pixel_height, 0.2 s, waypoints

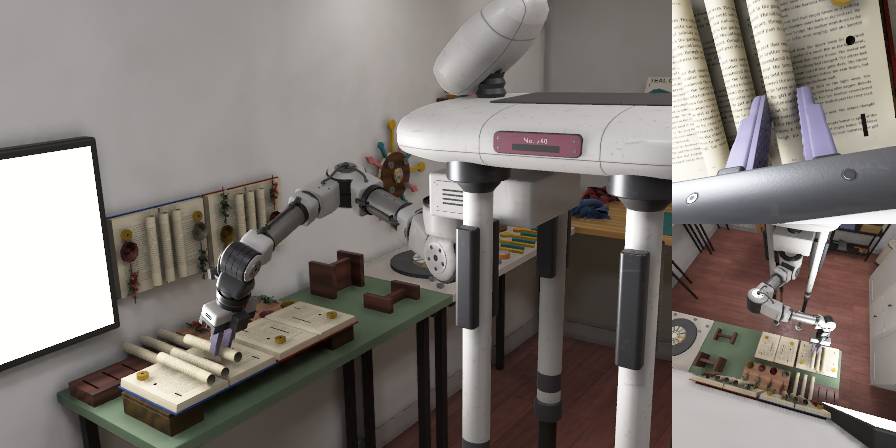R -274 611 1394, -31 91 27, 65 -1 76, 22. Base. Camera 723, -1 25 97, 100 5 0

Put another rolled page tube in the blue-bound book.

R221351099500500500498 B500500500
